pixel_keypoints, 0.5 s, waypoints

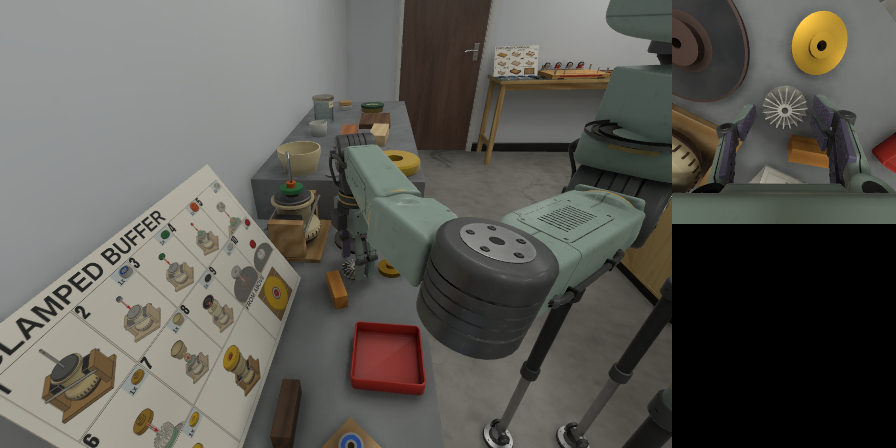R 42 81 708, 3 85 52, 45 45 -77, 71. Camera 470, -4 -85 -52

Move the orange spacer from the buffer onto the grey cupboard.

R483334423481416413492430448
